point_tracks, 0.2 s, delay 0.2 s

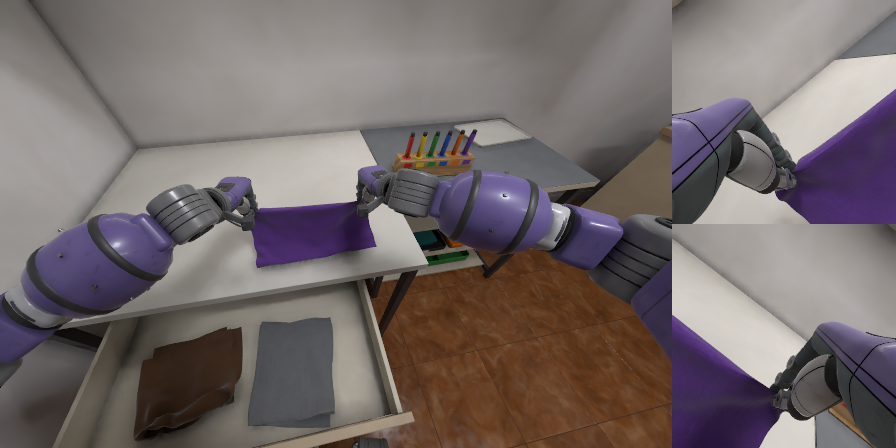R 70 -67 587, -8 39 92, -26 -90 35, 0, tips 15 40 124, 22 50 126, 3 50 125, -13 47 122. L -206 -37 552, 0 38 93, -2 93 -38, 0, tips 13 -37 126, 20 -50 125, 4 -49 125, -13 -47 122. Base. Head 0 49. Camera 1330, 0 -66 -75
0: (372.8, 169.8, 0.476)
1: (363.0, 200.8, 0.583)
2: (360.7, 194.2, 0.590)
3: (0.015, 0.040, 0.124)
4: (0.022, 0.050, 0.126)
5: (0.003, 0.050, 0.125)
6: (-0.013, 0.047, 0.122)
10: (230.1, 181.2, 0.441)
11: (250.8, 211.7, 0.548)
12: (252.1, 204.4, 0.556)
13: (0.013, -0.037, 0.126)
14: (0.020, -0.050, 0.125)
15: (0.004, -0.049, 0.125)
16: (-0.013, -0.047, 0.122)
base: (0.000, 0.000, 0.000)
head: (0.001, 0.850)

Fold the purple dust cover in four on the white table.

0: (368.0, 177.5, 0.520)
1: (358.6, 201.7, 0.631)
2: (356.6, 195.4, 0.636)
3: (0.022, 0.083, 0.096)
4: (0.017, 0.022, 0.110)
5: (0.005, 0.037, 0.117)
10: (236.6, 188.9, 0.486)
11: (255.5, 211.8, 0.599)
12: (256.4, 204.8, 0.604)
13: (0.017, -0.061, 0.117)
14: (0.020, -0.037, 0.120)
15: (0.004, -0.043, 0.122)
16: (-0.013, -0.048, 0.122)
